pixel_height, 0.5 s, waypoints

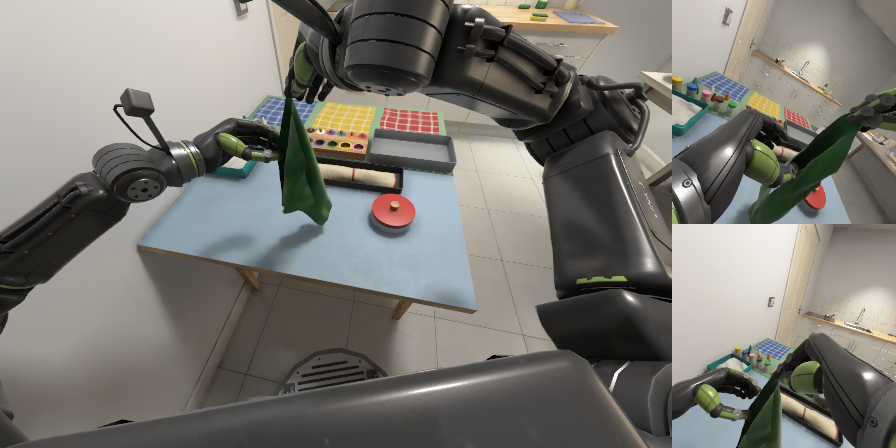R -65 149 371, -49 79 37, 1 -42 91, 0, tips 12 51 122, 22 46 124, 3 51 127, -12 47 122, -27 49 110. L -117 252 384, 93 34 16, 15 8 -99, 36, tips 15 -21 124, 21 -72 125, 4 -73 125, -13 -72 121, -28 -75 110. Base. Camera 517, 0 79 61, 100 0 0

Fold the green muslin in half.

R293091368t508532479i496480489m502485492r500500500l500501500 L268146262500500500501t501501500i500499500m500500500r500500500l500500500 B501500500
